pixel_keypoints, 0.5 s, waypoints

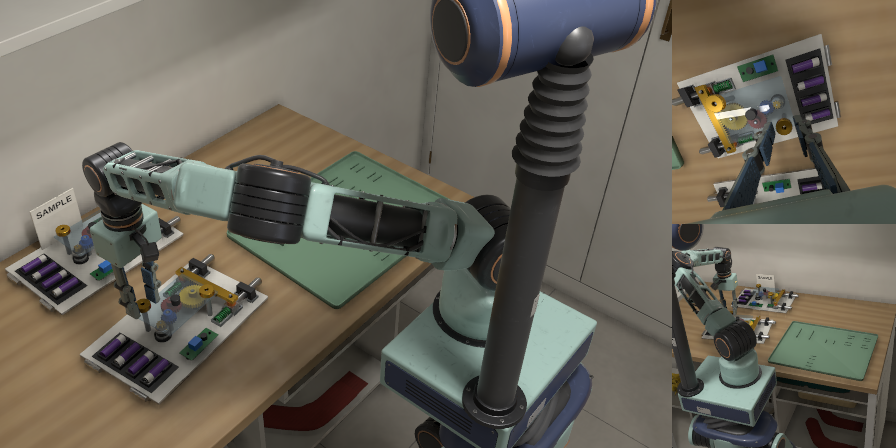R -341 131 1366, 0 77 64, -58 52 -63, 35. Base. Camera 1068, 0 -77 -64

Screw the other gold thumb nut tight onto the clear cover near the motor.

R295531500304592502310623498 B500500500
